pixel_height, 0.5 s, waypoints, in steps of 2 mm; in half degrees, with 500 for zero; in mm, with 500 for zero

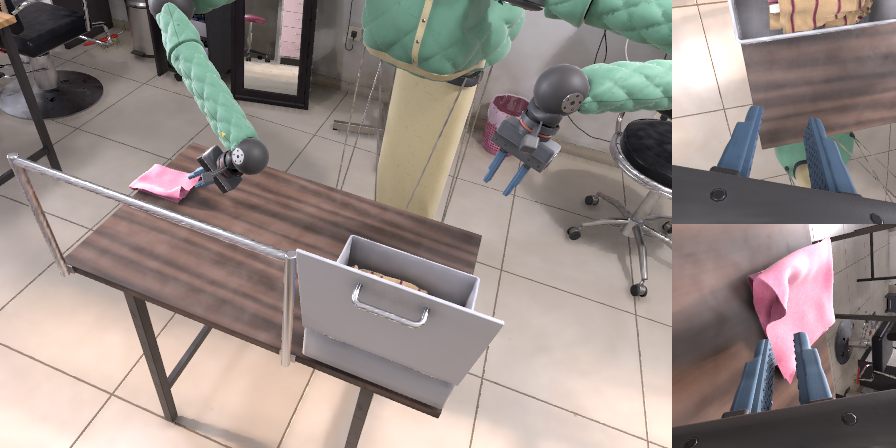R -288 841 1006, -73 63 27, -59 -78 23, 18. L 384 582 758, -20 98 -3, -74 -13 66, 36. Camera 1653, 7 69 72, 100 -10 0

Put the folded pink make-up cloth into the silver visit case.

R186163427486500461537 L498182535
